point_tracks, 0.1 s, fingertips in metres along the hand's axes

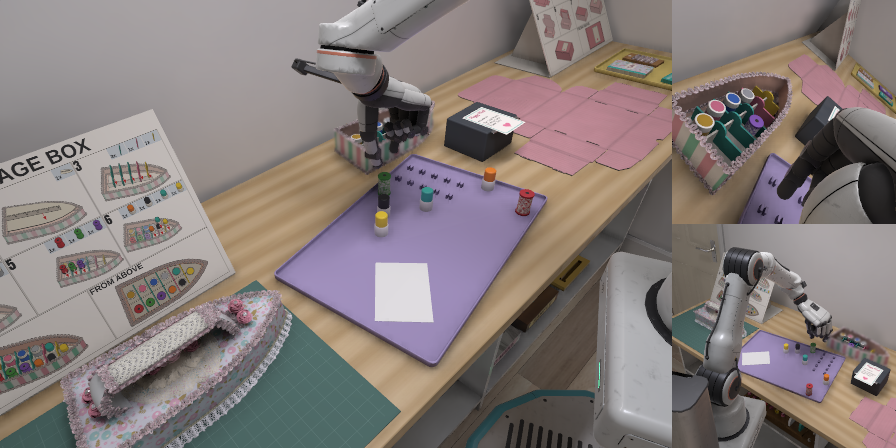R 100 -145 921, 7 74 67, 61 -56 56, 22, tips 21 36 176, 21 97 178, 9 61 106, -14 57 94, -31 56 84. Base. Camera 570, -5 -77 -64
0: (384.6, 95.3, 0.841)
1: (378.9, 155.7, 0.909)
2: (390.4, 145.9, 0.933)
3 thumb: (0.021, 0.036, 0.176)
4 index: (0.021, 0.097, 0.178)
5 middle: (0.009, 0.061, 0.106)
6 ring: (-0.014, 0.057, 0.094)
7 little: (-0.031, 0.056, 0.084)
base: (0.000, 0.000, 0.000)

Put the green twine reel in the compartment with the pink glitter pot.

0: (383.6, 106.0, 0.836)
1: (378.1, 166.2, 0.903)
2: (389.1, 156.2, 0.927)
3 thumb: (0.022, 0.037, 0.176)
4 index: (0.021, 0.096, 0.178)
5 middle: (0.009, 0.062, 0.106)
7 little: (-0.030, 0.055, 0.084)
